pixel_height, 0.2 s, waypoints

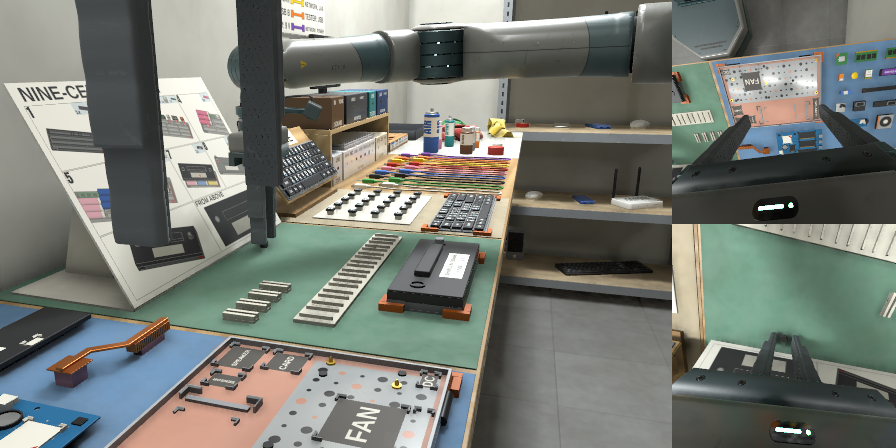R -119 254 895, 0 100 0, -27 0 -96, 28. L -68 63 317, 0 100 0, -28 0 -96, 128. Base. Camera 277, 0 26 97, 100 1 0

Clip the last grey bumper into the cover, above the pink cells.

R263236017500500500500 L214186215 B500500500
